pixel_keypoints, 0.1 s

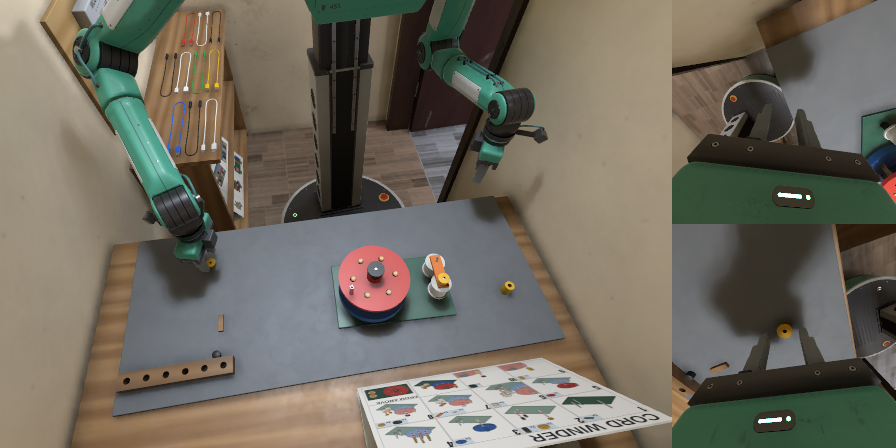R -318 84 906, 0 56 83, 9 -83 56, 44. L 374 -135 956, 0 56 83, -37 77 -52, 35. Base. Camera 851, 0 -56 -83

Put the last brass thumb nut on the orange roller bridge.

R355510500368566501375533500 L658370500 B500500500
